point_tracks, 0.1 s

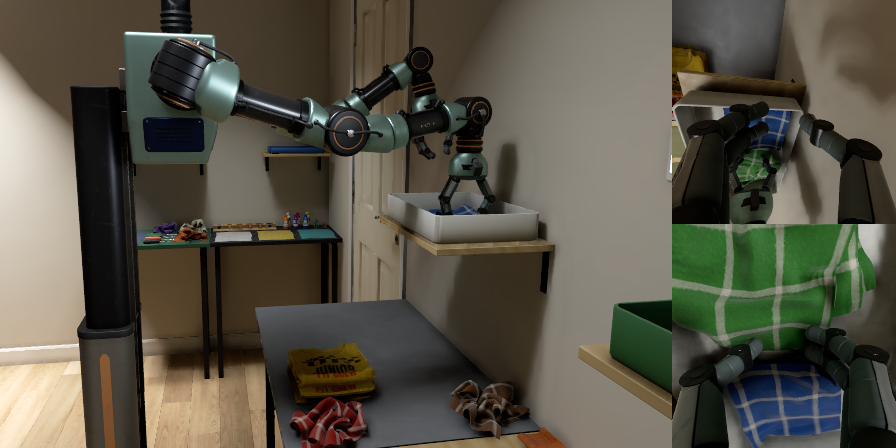R 295 -15 1355, -1 98 18, -99 1 -11, 43, tips 0 -31 145, 12 30 146, -12 30 147. L 268 -192 1564, 24 96 11, 92 -26 28, 31, tips 0 25 145, 12 -23 146, -12 -24 147. Base. Camera 1413, 1 -98 -18
0: (467.3, 163.5, 1.333)
1: (478.3, 216.2, 1.358)
2: (451.3, 216.5, 1.351)
3: (0.000, -0.031, 0.145)
4: (0.012, 0.030, 0.146)
5: (-0.012, 0.030, 0.147)
10: (426.8, 105.0, 1.550)
11: (445.5, 147.8, 1.571)
12: (428.5, 152.3, 1.556)
13: (0.000, 0.025, 0.145)
14: (0.012, -0.023, 0.146)
15: (-0.012, -0.024, 0.147)
base: (0.000, 0.000, 0.000)

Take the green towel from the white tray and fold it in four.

0: (467.3, 164.1, 1.334)
1: (478.3, 216.7, 1.358)
2: (451.3, 217.1, 1.352)
3: (0.000, -0.030, 0.145)
5: (-0.012, 0.029, 0.147)
10: (426.7, 104.9, 1.550)
11: (445.4, 147.7, 1.571)
12: (428.4, 152.2, 1.556)
13: (0.000, 0.025, 0.146)
14: (0.012, -0.024, 0.147)
